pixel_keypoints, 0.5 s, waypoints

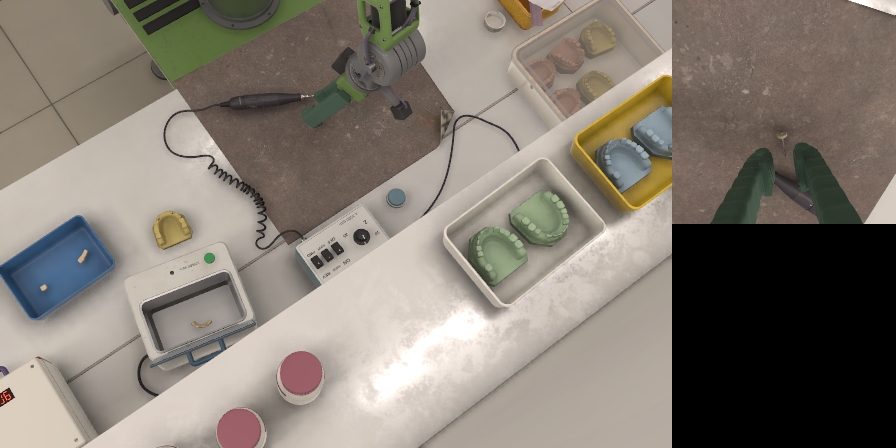R -29 -217 1425, -35 11 93, -53 80 -29, 22. Camera 1356, 6 -31 -95

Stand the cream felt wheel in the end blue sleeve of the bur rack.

R504317532488329529476354529
